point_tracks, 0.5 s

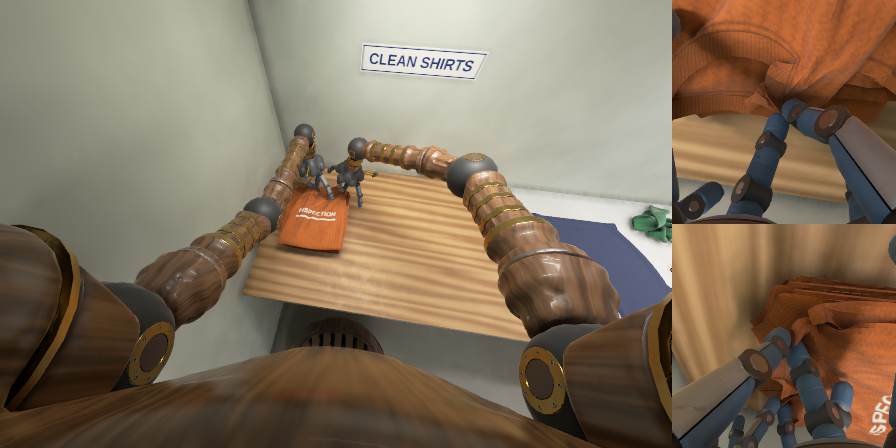R 42 -178 1096, -15 36 92, -76 55 -34, 0, tips 0 -5 181, 116 0 177, 0 12 184, -116 0 177. L -102 -197 1116, 8 55 83, -72 60 -33, 0, tips 0 11 182, 115 0 177, 0 -7 182, -116 0 177. Base. Head 5 60. Camera 1770, 0 -49 -87
0: (348.6, 172.6, 0.986)
1: (345.1, 185.6, 1.100)
2: (342.0, 187.6, 1.093)
3: (0.000, -0.005, 0.181)
4: (0.116, 0.000, 0.177)
5: (0.000, 0.012, 0.184)
6: (-0.116, 0.000, 0.177)
10: (310.5, 165.1, 1.016)
11: (313.0, 184.6, 1.113)
12: (316.0, 182.4, 1.119)
13: (0.000, 0.011, 0.182)
14: (0.115, 0.000, 0.177)
15: (0.000, -0.007, 0.182)
16: (-0.116, 0.000, 0.177)
base: (0.000, 0.000, 0.000)
head: (0.086, 1.047)

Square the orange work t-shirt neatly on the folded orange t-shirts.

0: (348.7, 172.6, 0.986)
1: (345.1, 185.6, 1.100)
2: (342.0, 187.6, 1.093)
3: (0.000, 0.026, 0.163)
5: (0.000, -0.033, 0.151)
10: (310.5, 165.1, 1.016)
11: (309.9, 186.8, 1.106)
12: (319.1, 180.2, 1.126)
13: (0.000, 0.031, 0.179)
14: (0.142, 0.000, 0.160)
15: (0.000, -0.032, 0.179)
16: (-0.139, 0.000, 0.162)
